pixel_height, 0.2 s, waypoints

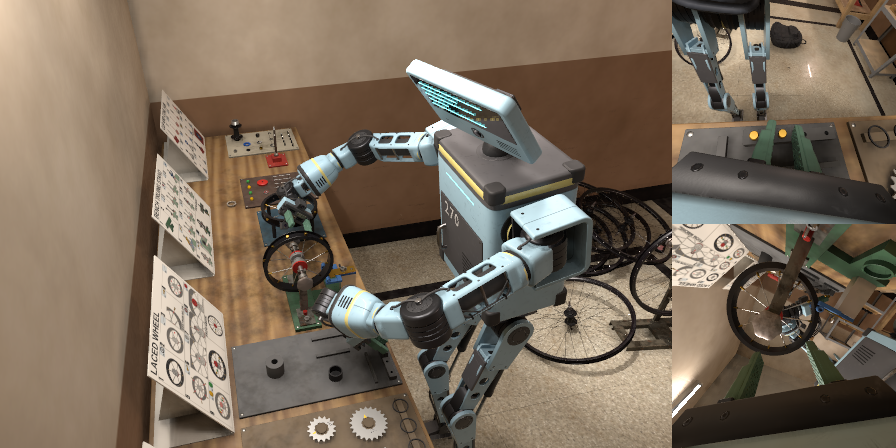R -126 997 1392, 24 0 -97, 76 62 19, 60. L 116 1125 1015, 70 71 -2, -2 0 -100, 23. Base. Camera 1166, -1 58 82, 100 1 0

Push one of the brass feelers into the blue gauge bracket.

R299227169 L382344041500500500479
